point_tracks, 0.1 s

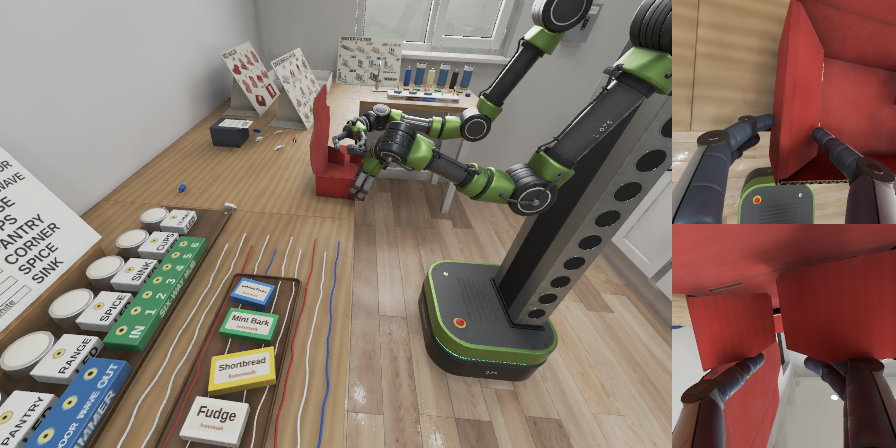R 36 -260 1034, -29 72 -63, 95 17 -25, 42, tips 0 -30 145, 12 29 147, -12 29 147. L 59 -111 900, -41 58 71, 14 -73 67, 49, tips 0 40 146, 12 -19 147, -12 -34 146. Base. Camera 506, 4 -79 -62
0: (354.2, 129.2, 1.109)
1: (336.8, 146.6, 1.041)
2: (354.2, 148.6, 1.026)
3: (0.000, -0.030, 0.145)
4: (0.012, 0.029, 0.147)
5: (-0.012, 0.029, 0.147)
10: (374.7, 156.8, 0.815)
11: (355.6, 178.8, 0.923)
12: (353.5, 193.7, 0.877)
13: (0.000, 0.040, 0.146)
14: (0.012, -0.019, 0.147)
15: (-0.012, -0.034, 0.146)
base: (0.000, 0.000, 0.000)

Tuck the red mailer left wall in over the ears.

0: (354.4, 131.0, 1.112)
1: (336.9, 148.3, 1.045)
2: (354.5, 150.3, 1.029)
3: (0.000, -0.031, 0.145)
4: (0.012, 0.029, 0.146)
10: (372.9, 155.2, 0.824)
11: (354.9, 182.4, 0.922)
12: (353.2, 193.2, 0.877)
13: (0.000, 0.034, 0.145)
14: (0.012, -0.016, 0.145)
15: (-0.012, -0.030, 0.145)
